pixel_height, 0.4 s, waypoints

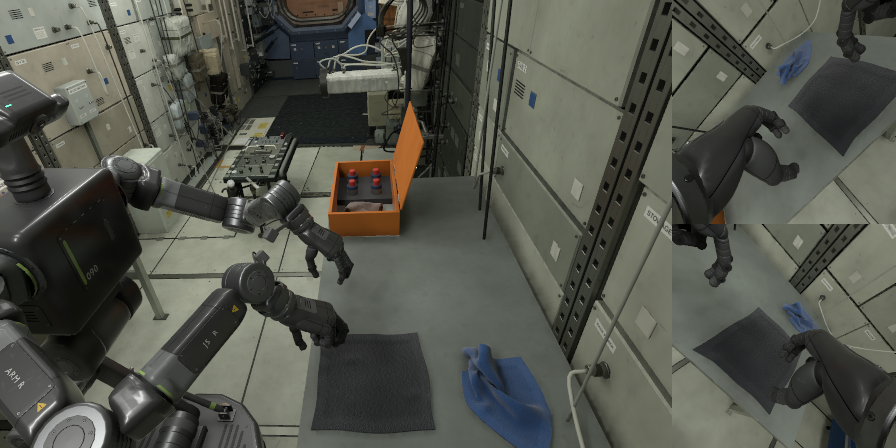R -82 634 539, 0 100 0, 99 0 17, 49, tips 15 15 124, 24 79 125, 7 79 125, -10 40 66, -21 39 60. L -66 635 741, 0 100 1, -95 0 31, 50, tips 15 -14 124, 23 -79 126, 6 -79 125, -9 -40 67, -21 -40 59. Base. Camera 797, -4 55 84, 100 7 0

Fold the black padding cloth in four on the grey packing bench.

R318341163500499500501t500500500i500500500m500500500r500500500l501500499 L327275162500501500501t500500500i500500500m500500500l500500500 B483441500
